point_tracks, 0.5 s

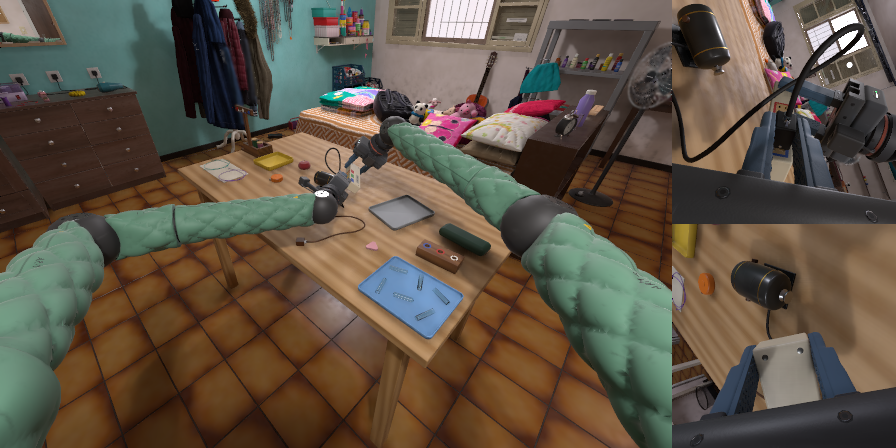R 63 -199 1024, -55 40 73, 81 47 35, 44. L 16 -148 927, 27 -50 82, 59 -59 -55, 17. Camera 566, 0 -81 -58
0: (374.3, 147.6, 0.936)
1: (345.5, 162.8, 1.013)
2: (359.5, 172.2, 1.035)
10: (329.6, 192.9, 0.828)
11: (343.5, 173.6, 0.917)
12: (336.7, 181.3, 0.937)

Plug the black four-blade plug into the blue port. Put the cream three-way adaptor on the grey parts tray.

0: (373.5, 146.8, 0.934)
1: (345.9, 162.8, 1.013)
2: (357.7, 171.2, 1.031)
10: (330.4, 193.5, 0.830)
11: (342.6, 176.0, 0.923)
12: (338.9, 180.1, 0.934)
